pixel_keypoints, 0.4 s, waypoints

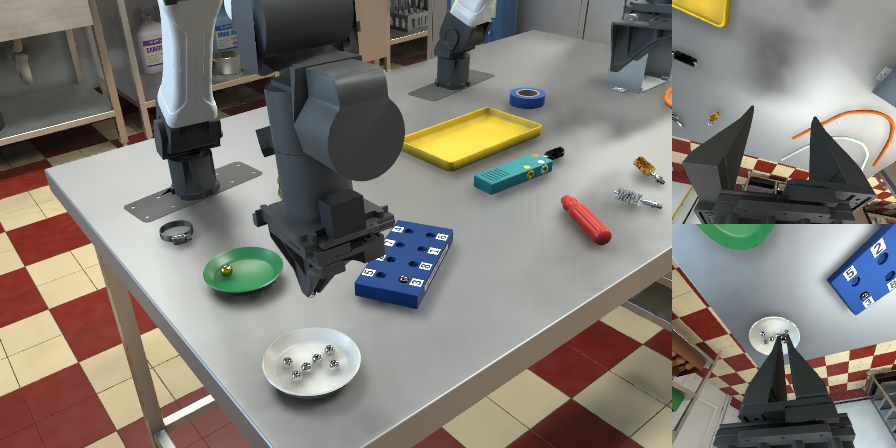R -24 54 586, 12 90 43, 86 -30 40, 8. L 452 -258 987, 5 87 48, 69 -38 62, 75. Camera 413, -5 -86 -51

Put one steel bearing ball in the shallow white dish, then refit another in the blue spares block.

R440451492451634497470623489 L800137500
